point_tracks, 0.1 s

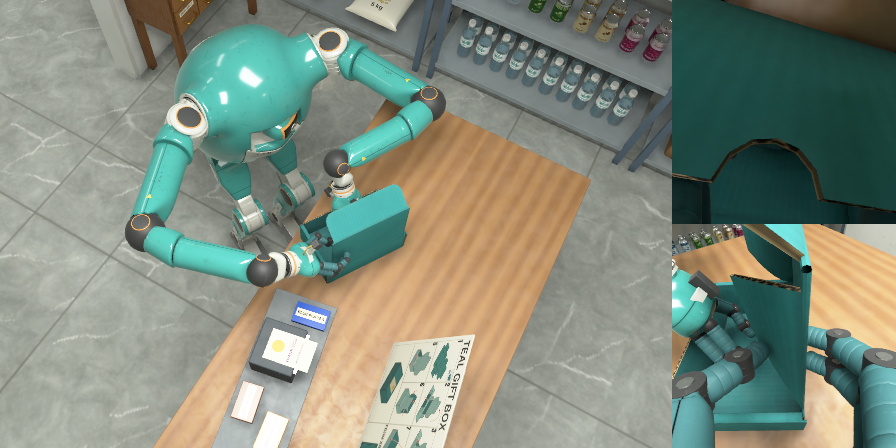R 7 67 1563, 74 -16 66, 50 79 -36, 25, tips 0 -21 144, 12 21 145, -12 22 145. L 51 28 1720, 20 77 61, 77 -51 38, 42, tips 0 30 145, 12 -29 147, -12 -29 147. Base. Camera 1572, 4 -44 -89
0: (300.6, 259.6, 1.484)
1: (333.3, 242.6, 1.571)
2: (342.3, 257.1, 1.555)
3: (0.000, -0.021, 0.144)
4: (0.012, 0.021, 0.145)
5: (-0.012, 0.022, 0.145)
10: (345.2, 198.5, 1.647)
11: (362.2, 227.2, 1.732)
12: (344.9, 239.0, 1.708)
13: (0.000, 0.030, 0.145)
14: (0.012, -0.029, 0.147)
15: (-0.012, -0.029, 0.147)
base: (0.000, 0.000, 0.000)

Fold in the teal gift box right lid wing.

0: (304.8, 259.5, 1.486)
1: (338.8, 244.9, 1.570)
2: (344.8, 254.4, 1.559)
3: (0.000, -0.012, 0.142)
4: (0.012, 0.014, 0.144)
5: (-0.012, 0.014, 0.144)
10: (345.9, 200.8, 1.657)
11: (363.0, 228.8, 1.744)
12: (344.3, 241.4, 1.717)
13: (0.000, 0.033, 0.147)
14: (0.012, -0.034, 0.147)
15: (-0.012, -0.029, 0.146)
